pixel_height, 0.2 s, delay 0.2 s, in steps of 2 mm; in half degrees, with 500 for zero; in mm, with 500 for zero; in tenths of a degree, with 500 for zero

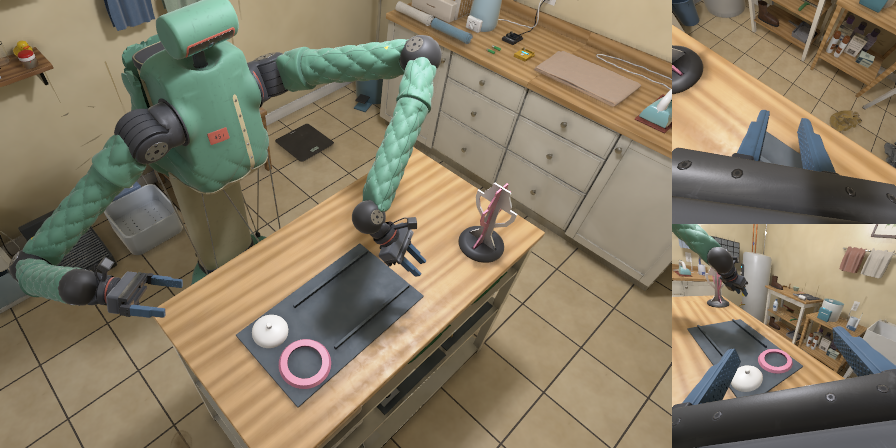R -385 955 600, 99 9 -7, -3 -40 -92, 110. L 234 1062 771, 69 68 -25, -40 6 -92, 35. Base. Camera 2124, 1 75 66, 100 -1 0

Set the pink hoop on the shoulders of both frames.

R168296585 L395287516501535503500
